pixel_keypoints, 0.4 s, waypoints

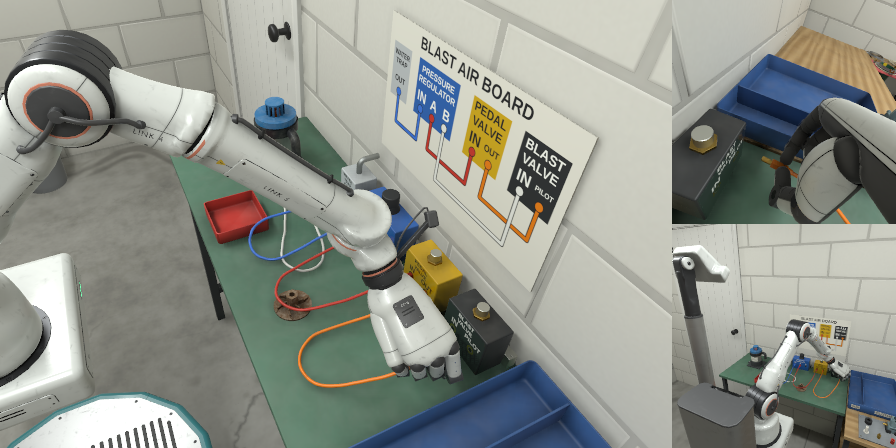R 172 235 838, 26 63 73, 39 62 -68, 0, tips 25 52 154, 26 78 157, 9 64 89, -15 61 80, -31 60 72. Base. Camera 796, 1 -74 -67

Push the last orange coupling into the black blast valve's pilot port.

R598662523602702522608715522t500509496i501492495m500500501r500500501l501500500 B500500500
